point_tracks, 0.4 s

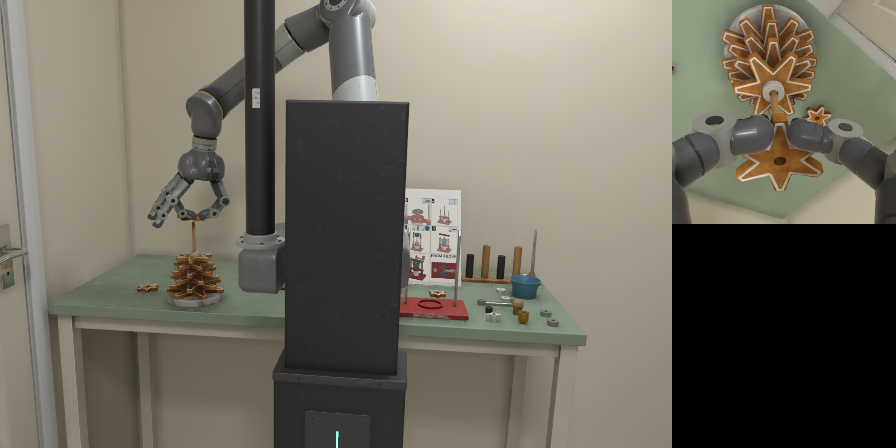R -351 -15 1421, -17 95 26, -87 -2 -50, 8, tips 0 -19 159, 30 99 175, 0 12 160, -30 99 175. Base. Camera 491, 2 -98 -19
0: (200.4, 170.3, 1.390)
1: (200.6, 217.0, 1.428)
2: (189.7, 216.7, 1.414)
3: (0.000, -0.019, 0.159)
4: (0.030, 0.099, 0.175)
5: (0.000, 0.012, 0.160)
6: (-0.030, 0.099, 0.175)
base: (0.000, 0.000, 0.000)

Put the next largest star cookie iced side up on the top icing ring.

0: (200.0, 178.1, 1.392)
1: (199.0, 224.5, 1.429)
2: (191.1, 224.4, 1.419)
3: (0.000, -0.008, 0.152)
5: (0.000, -0.004, 0.150)
